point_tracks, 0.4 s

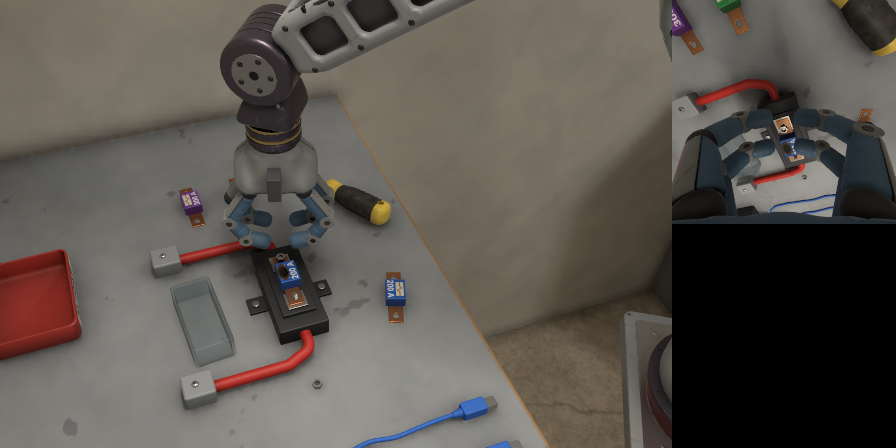R -67 14 911, 0 71 70, 100 -1 2, 20, tips 18 -18 131, 18 18 131, -18 18 131, -18 -18 131. Base. Camera 715, 0 -71 -70
0: (274.6, 157.6, 0.827)
1: (263.3, 234.5, 0.911)
2: (296.4, 234.0, 0.912)
3: (0.018, -0.018, 0.131)
4: (0.018, 0.018, 0.131)
5: (-0.018, 0.018, 0.131)
6: (-0.018, -0.018, 0.131)
base: (0.000, 0.000, 0.000)

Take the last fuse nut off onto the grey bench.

0: (275.0, 161.2, 0.833)
1: (263.5, 236.8, 0.917)
2: (296.8, 237.4, 0.917)
3: (0.018, -0.019, 0.131)
